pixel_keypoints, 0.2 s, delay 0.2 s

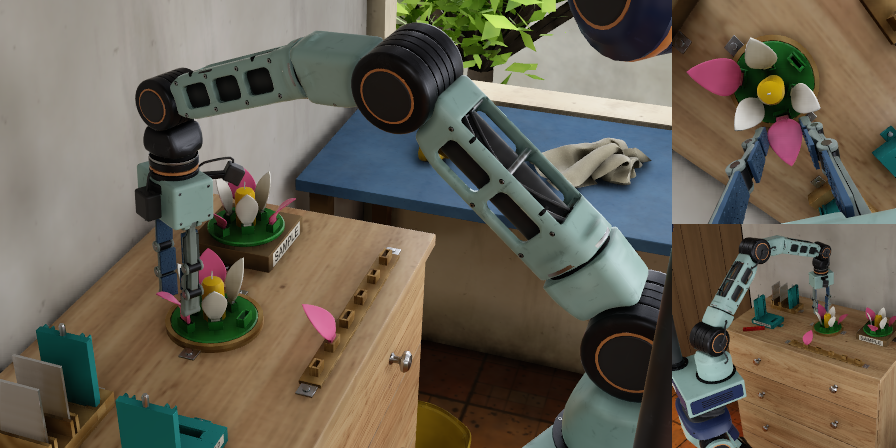R -215 91 1398, -4 88 47, 63 39 -67, 44. Base. Camera 853, 0 -87 -50

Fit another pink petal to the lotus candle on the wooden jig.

R341495505332596504356624506 B500500500
